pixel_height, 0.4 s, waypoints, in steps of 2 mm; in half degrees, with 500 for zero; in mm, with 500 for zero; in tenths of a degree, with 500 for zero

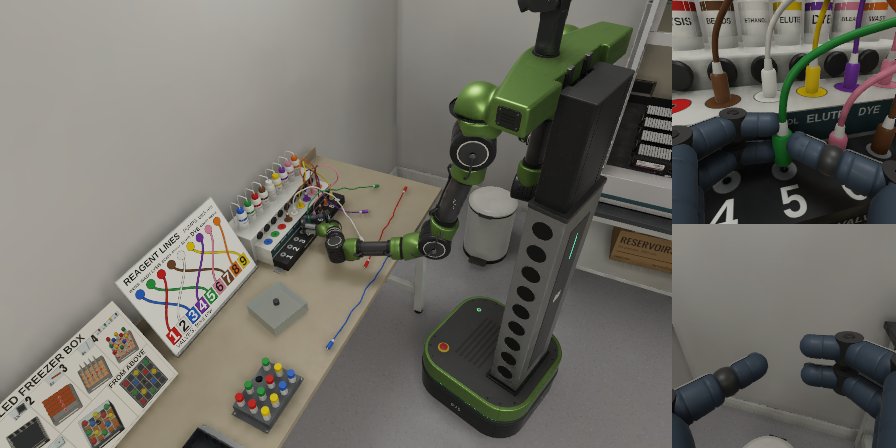R 739 1191 1934, 22 6 97, 97 -8 -21, 22, tips 0 -20 130, 12 19 131, -12 19 131. L -203 1253 1447, -73 7 68, 68 11 73, 4, tips 0 10 124, 12 -11 129, -12 -11 131. Base. Camera 2121, -5 67 74, 100 7 0

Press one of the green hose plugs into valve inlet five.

R526120465500500500501t500500500i500500500m500500500 L305218429500500500496t500484490i500515490m500518489 B500500500
